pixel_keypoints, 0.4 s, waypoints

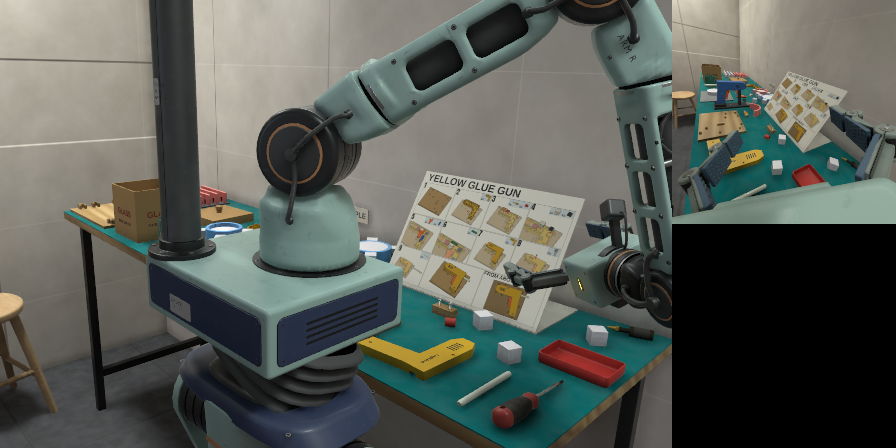R 336 39 922, -18 -13 98, 90 -43 11, 138. Base. Camera 520, 2 -97 -26

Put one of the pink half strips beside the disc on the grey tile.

R745558519661566517741505516
